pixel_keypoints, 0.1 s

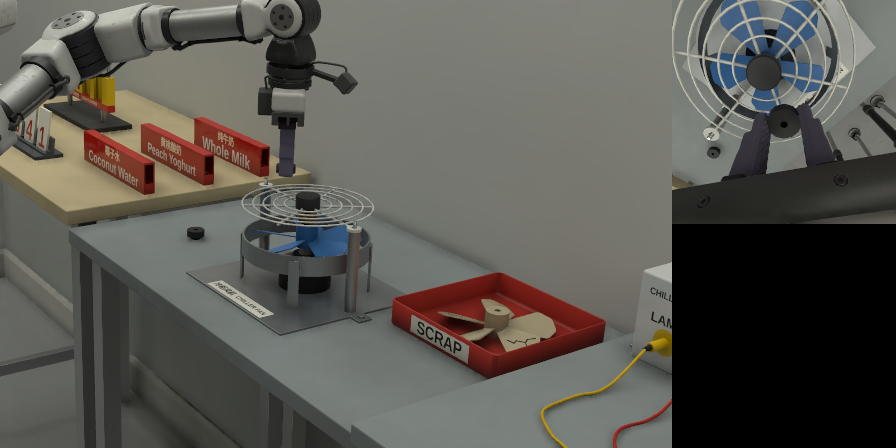R -74 -88 1671, -6 94 32, 2 33 -95, 28. Camera 667, 5 -94 -33

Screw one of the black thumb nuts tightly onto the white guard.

R480302481477415480476427485
